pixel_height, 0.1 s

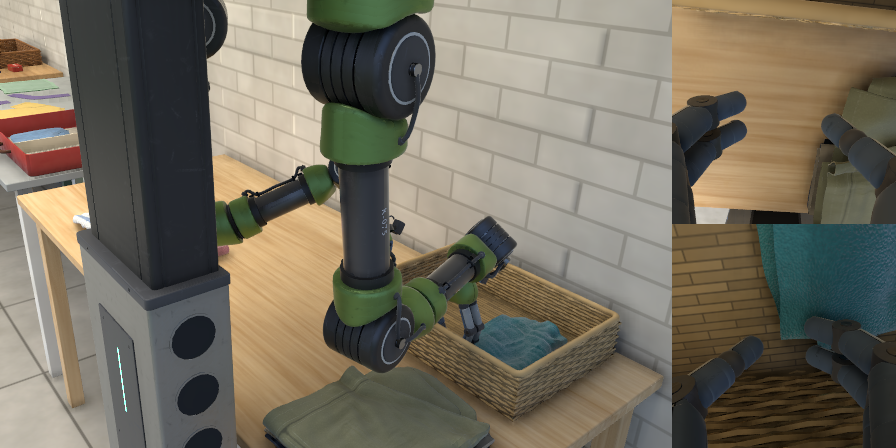R 247 731 1104, 5 100 -6, 62 -7 -78, 30, tips 0 -24 146, 12 23 147, -12 23 146. L 76 632 1111, 0 100 0, 62 0 -78, 54, tips 0 36 145, 12 -35 146, -12 -35 146. Base. Camera 777, 1 41 91, 100 -2 0

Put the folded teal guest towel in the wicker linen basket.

R453337045500500500501t500500500i500500500m500500500 L368290145500500500499t500500500i500500500m500500500 B500500500
